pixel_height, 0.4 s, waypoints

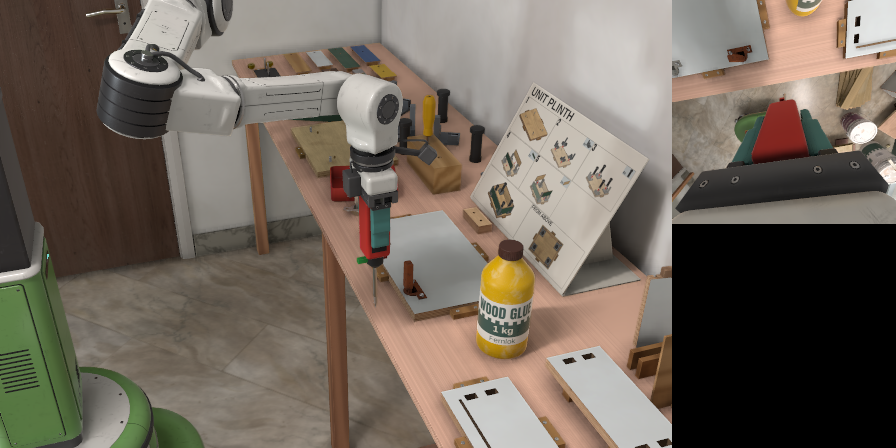R 45 653 1080, 2 100 1, 29 0 -96, 46. Camera 864, -1 51 86, 100 3 0

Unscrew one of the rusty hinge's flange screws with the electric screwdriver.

R413196241500500500490
